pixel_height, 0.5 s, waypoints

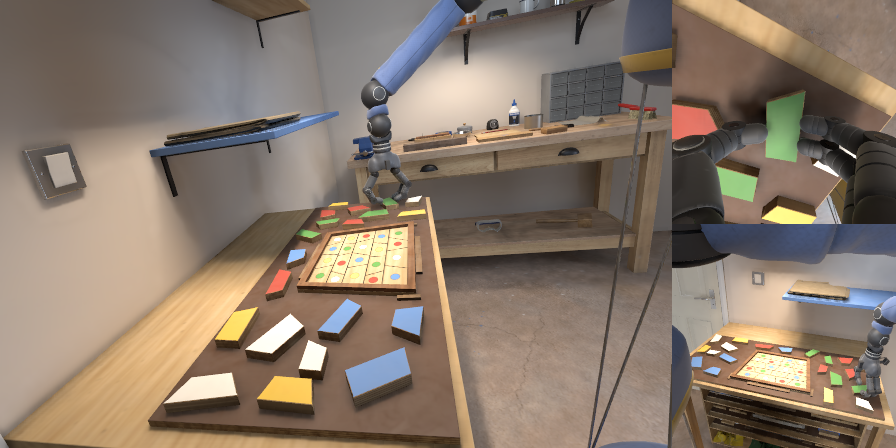R 129 359 1199, 0 100 0, 98 0 18, 35, tips 0 -31 159, 15 27 160, -15 27 160. Base. Camera 388, -5 32 94, 99 16 0

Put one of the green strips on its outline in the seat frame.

R386195053500501500485t500506498i500496499m500495499 B500501500
